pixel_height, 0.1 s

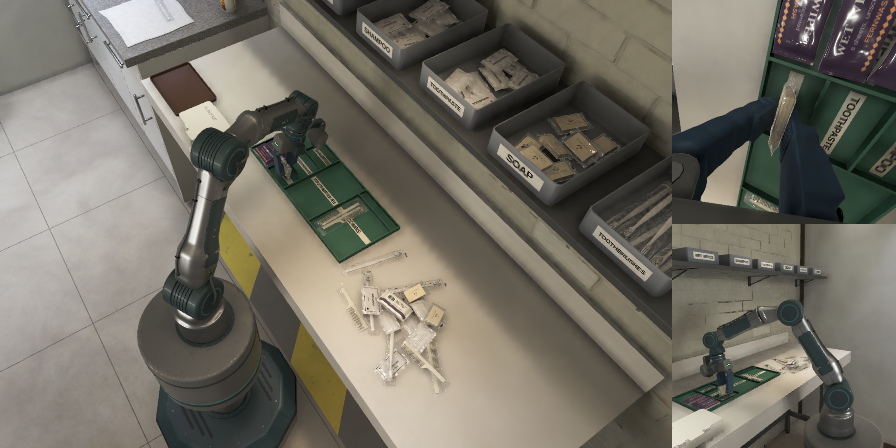R -156 1396 1203, -24 96 -16, 80 29 53, 9. Base. Camera 1422, 0 81 58, 100 0 0

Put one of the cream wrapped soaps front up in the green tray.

R285171023500500500491
